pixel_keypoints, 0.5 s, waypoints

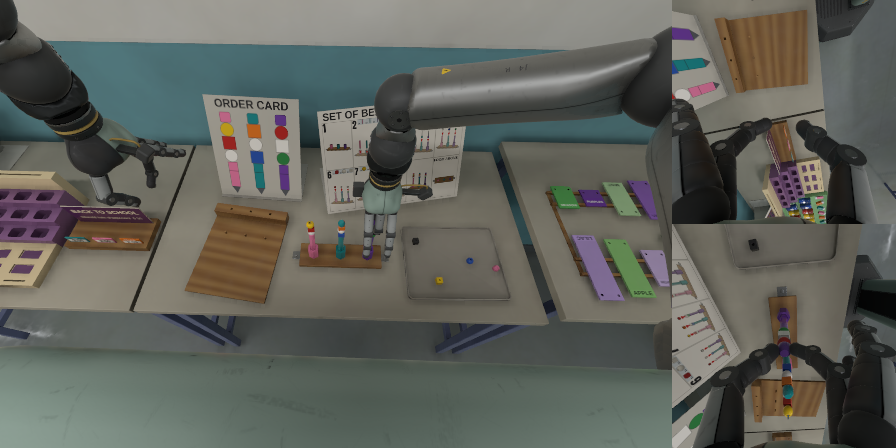R 90 -6 675, 0 53 85, -2 85 -53, 10, tips 0 -14 144, 23 78 145, 0 13 146, -23 79 145. L -362 -63 546, 1 52 86, -33 81 -49, 27, tips 0 23 144, 23 -100 131, 0 -22 146, -23 -102 129. Base. Head 2 59. Camera 769, 0 -52 -86

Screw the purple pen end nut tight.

R545447502539491497537501506t500511496i500500500m500483493r500500500 L260375501296465498315433503t500500500i500498498r500500500 B500500500
